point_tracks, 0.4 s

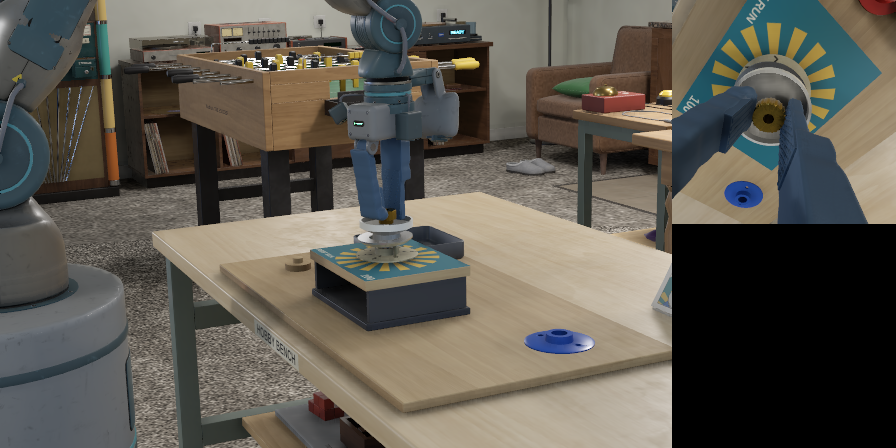R 75 -18 1510, 4 98 21, 68 -18 71, 24. Camera 460, -4 -97 -22
0: (387.7, 120.7, 1.485)
1: (379.6, 212.2, 1.494)
2: (400.8, 206.4, 1.526)

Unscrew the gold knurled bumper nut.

0: (380.1, 120.9, 1.485)
1: (384.1, 210.9, 1.502)
2: (380.0, 208.0, 1.521)
